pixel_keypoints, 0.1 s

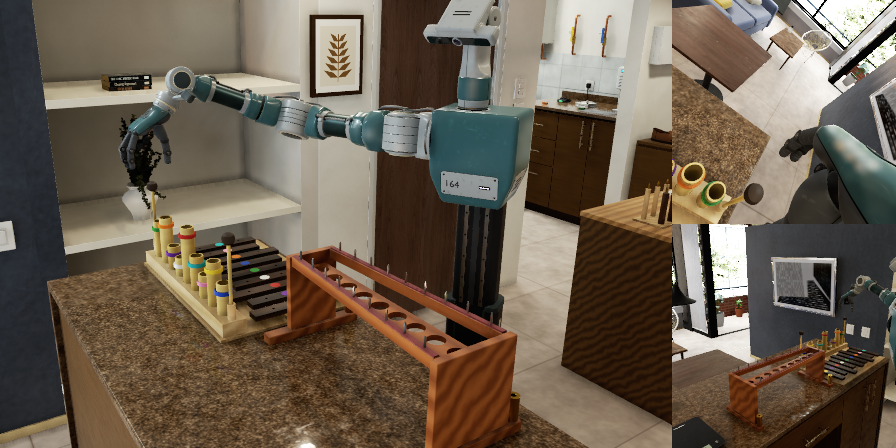R -480 -161 1659, 0 95 32, -83 17 -52, 80, tips 15 -2 124, 24 92 126, 6 96 125, -10 40 66, -22 39 60. Base. Camera 663, 1 -95 -32

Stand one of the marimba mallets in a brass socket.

R310348505329415501299421508t500513500i500489500m500488500r500500500l500500500 B500500500
